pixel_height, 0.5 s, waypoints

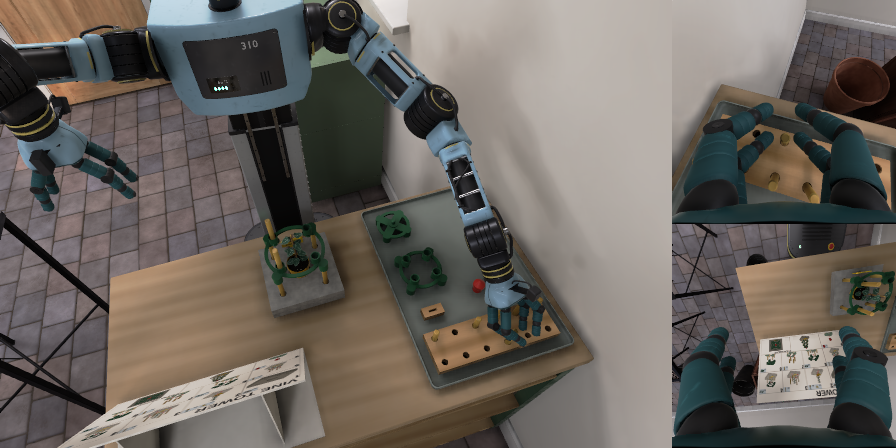R -441 505 453, 0 100 0, 99 0 16, 112, tips 19 -66 131, 19 66 131, -19 66 131, -19 -66 131. L 333 853 325, 37 71 -60, -85 0 -52, 21, tips 19 19 131, 19 -19 131, -19 -20 132, -19 19 131. Base. Camera 951, -5 81 59, 100 6 0

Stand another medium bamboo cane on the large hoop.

R089189446500500500500t500500500i500500500m500500500r500500500 L519332096500500500500i500500500m500500500r500500500 B500500500
